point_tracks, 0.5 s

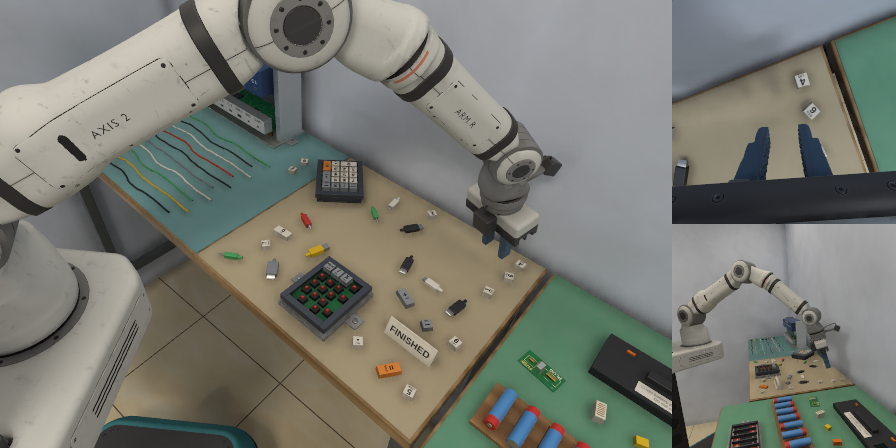R 281 35 829, 18 60 78, 52 61 -59, 28. Base. Camera 1479, 4 -72 -69
0: (501.4, 199.4, 0.735)
1: (485.5, 234.6, 0.843)
2: (505.3, 252.0, 0.815)
base: (0.000, 0.000, 0.000)

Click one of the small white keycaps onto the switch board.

0: (538.4, 212.5, 0.755)
1: (515.2, 241.4, 0.866)
2: (538.9, 256.0, 0.843)
